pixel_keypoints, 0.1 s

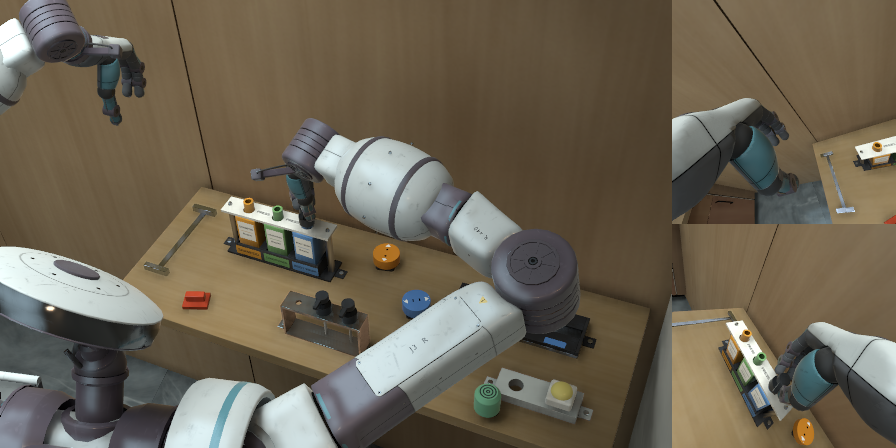R -60 -35 1700, 6 73 68, -13 -67 73, 17, tips 14 38 152, 35 74 154, 9 77 155. L -391 -227 1633, 7 73 68, -20 68 -70, 64, tips 21 -16 153, 34 -100 155, 9 -100 155. Camera 1301, -7 -73 -68

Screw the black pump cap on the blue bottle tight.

R463399500469483499467460502t502494500i500508500m500505500 L273232500279337499298295501t500500500i500500500m500500500
